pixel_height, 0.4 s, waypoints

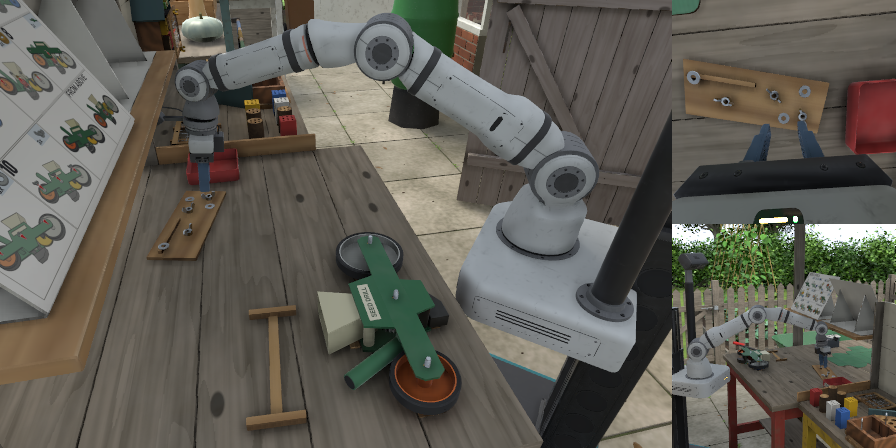R -295 492 874, -10 99 -2, -21 0 98, 38. Base. Camera 568, 0 57 82, 100 0 0

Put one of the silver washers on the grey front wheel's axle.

R205193043
